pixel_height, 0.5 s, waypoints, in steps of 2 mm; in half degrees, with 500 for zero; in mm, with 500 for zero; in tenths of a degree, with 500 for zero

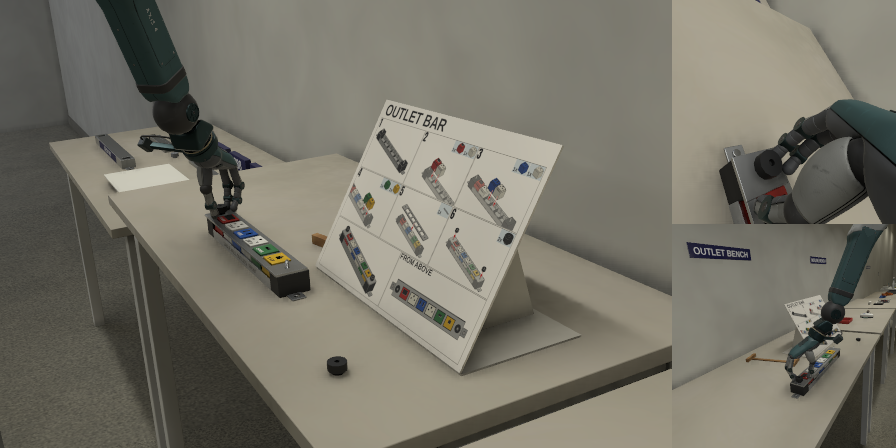R -243 437 1408, 0 100 0, 47 0 88, 35, tips 16 24 124, 25 76 126, 6 71 125. Base. Camera 1343, -2 32 95, 100 6 0

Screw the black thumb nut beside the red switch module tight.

R221203454499497501497t499500500i499495499m500499500 B500500499
